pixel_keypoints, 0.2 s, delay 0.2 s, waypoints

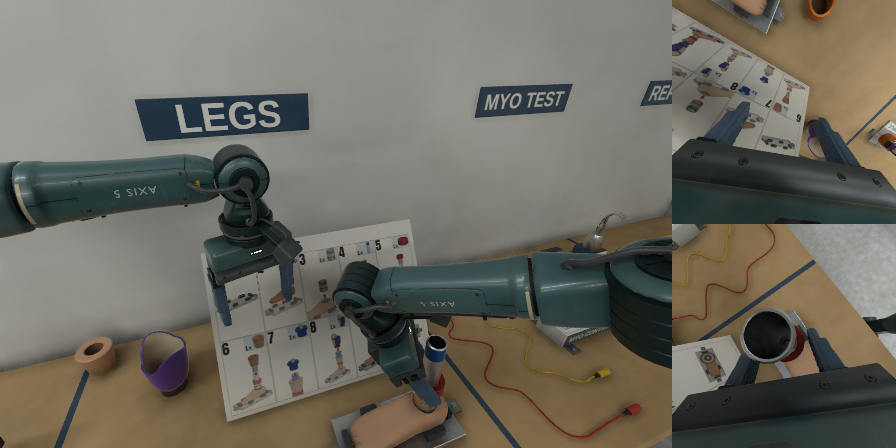R 146 247 505, 55 75 36, -5 46 -88, 61. L -121 122 484, -1 88 47, -82 26 -51, 88. Base. Camera 574, 0 -88 -47

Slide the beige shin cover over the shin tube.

R577706387569708473615753520 L412515499 B500500500
